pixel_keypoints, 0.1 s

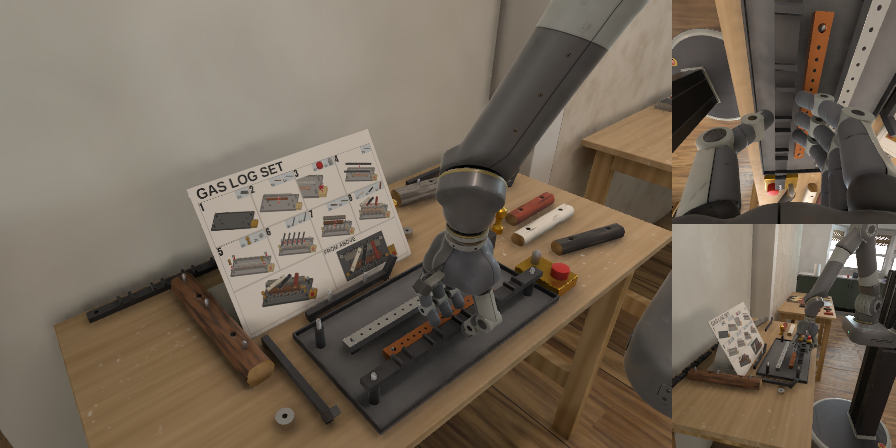R 206 156 786, 9 77 63, -58 -47 66, 26, tips 0 -26 175, 30 23 178, 0 24 178, -30 24 179. Base. Camera 644, -6 -84 -54

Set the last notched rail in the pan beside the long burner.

R626547487632638486609611491t500500500i500502500m500501500r500501500 B500500500
